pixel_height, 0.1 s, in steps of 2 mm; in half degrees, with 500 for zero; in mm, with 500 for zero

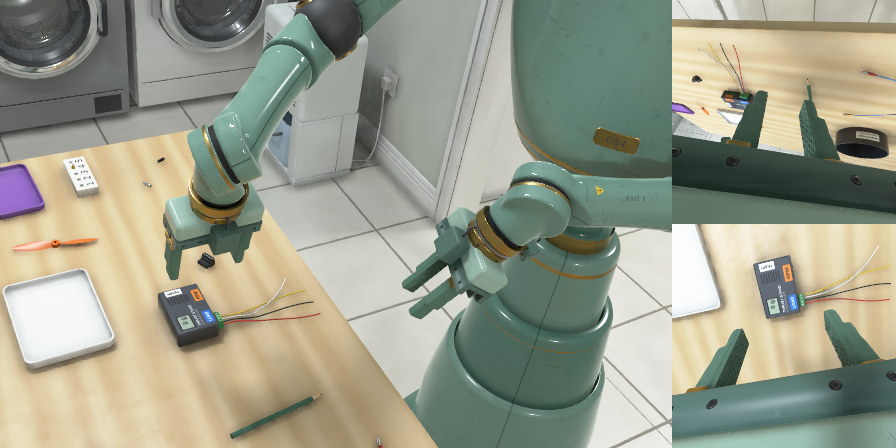R -89 707 791, -12 97 23, 88 -1 48, 78. L 189 712 763, -56 83 1, 16 12 -98, 34. Camera 1658, 7 62 78, 99 -12 0

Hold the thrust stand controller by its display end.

R204271466 L413306463
